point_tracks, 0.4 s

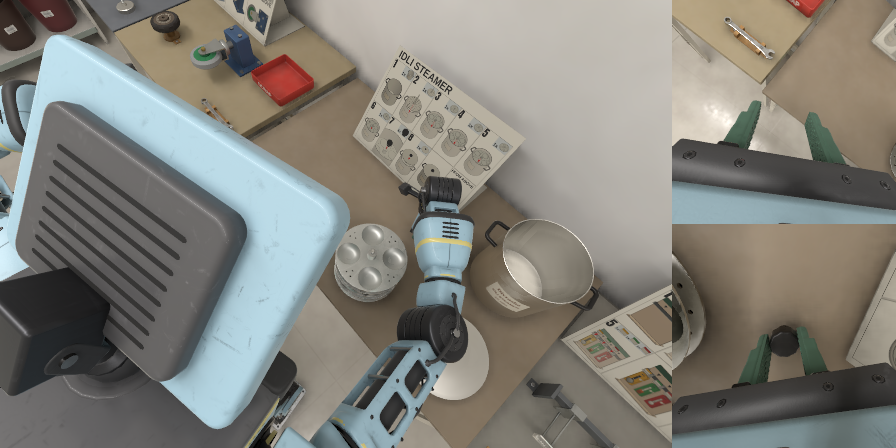R 236 19 907, -1 43 90, 49 -79 38, 32. L -366 -215 733, 22 -12 97, 92 37 -16, 55. Base. Camera 852, 2 -42 -91
0: (429.9, 209.8, 0.798)
1: (414.7, 236.9, 0.897)
2: (421.9, 222.3, 0.916)
10: (131.3, 118.9, 0.617)
11: (188.7, 134.3, 0.727)
12: (161.4, 123.7, 0.739)
base: (0.000, 0.000, 0.000)

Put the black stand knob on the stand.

0: (438.6, 195.2, 0.733)
1: (421.8, 224.8, 0.833)
2: (428.1, 212.0, 0.849)
10: (131.4, 118.8, 0.617)
11: (188.7, 134.2, 0.727)
12: (161.4, 123.6, 0.739)
